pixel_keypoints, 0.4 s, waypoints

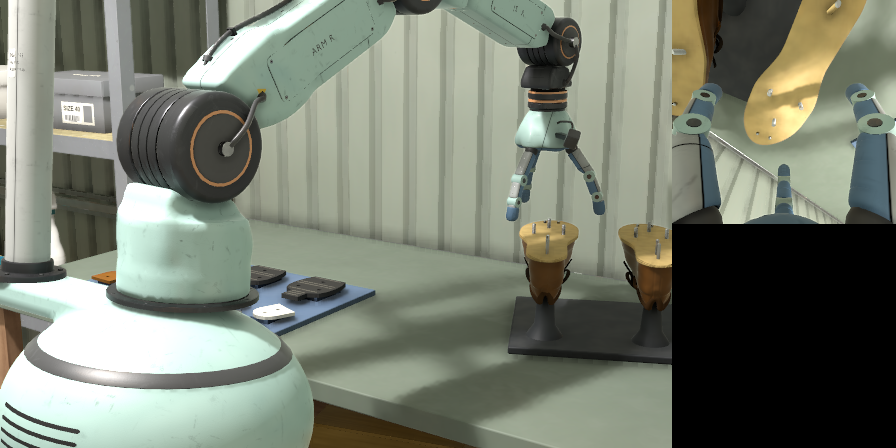R 328 -31 1551, 2 97 22, -95 -5 30, 142, tips 0 -82 147, 71 41 147, -71 41 147. Base. Camera 1295, -1 -97 -23

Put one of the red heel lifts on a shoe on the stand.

R707382504758498504654491504
